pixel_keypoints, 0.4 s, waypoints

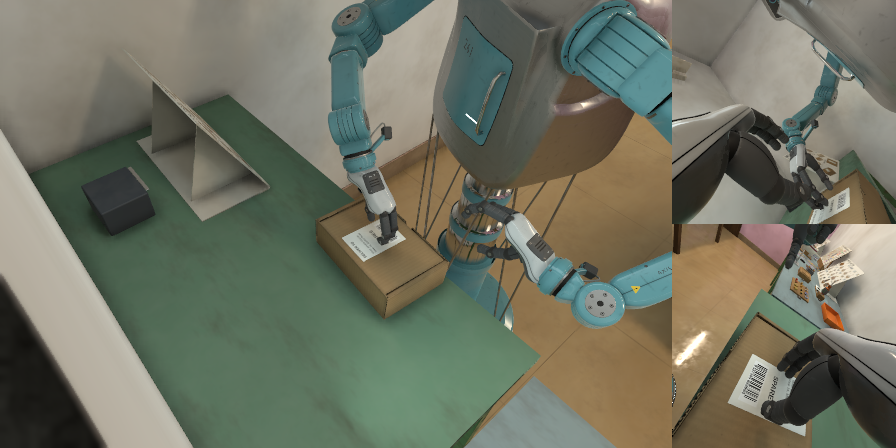R 89 4 1007, 3 65 76, 42 68 -60, 45, tips 15 17 124, 21 76 125, 4 77 126. L 254 11 862, -60 -8 80, 36 86 36, 62, tips 15 -8 124, 21 -85 126, 4 -85 125. Base. Camera 849, 2 -67 -74

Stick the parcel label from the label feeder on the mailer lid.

R536458507527502505540532509t500501500i500500500m500500499 L703518500646539501634476499t500500500i500500500m500500500 B500500500
